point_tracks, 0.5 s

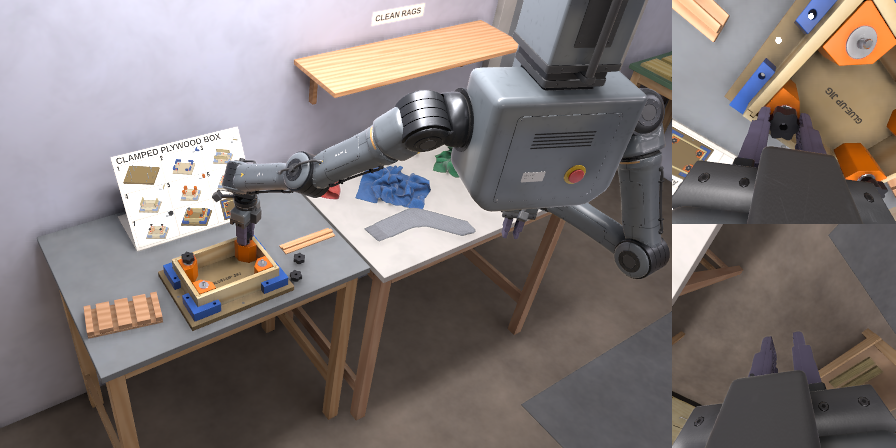R 511 26 1893, -9 76 65, 100 8 4, 22. L -275 38 1963, -9 76 64, -42 56 -72, 33. Base. Camera 1420, 8 -76 -64
0: (520.5, 199.7, 1.816)
1: (502.3, 231.2, 1.892)
2: (516.5, 232.3, 1.894)
10: (244.5, 204.6, 1.886)
11: (240.0, 240.4, 1.944)
12: (249.1, 230.5, 1.982)
base: (0.000, 0.000, 0.000)

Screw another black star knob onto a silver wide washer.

0: (520.4, 199.7, 1.816)
1: (502.2, 231.2, 1.893)
2: (516.4, 232.3, 1.894)
10: (244.5, 204.6, 1.886)
11: (238.7, 241.7, 1.939)
12: (250.4, 229.2, 1.986)
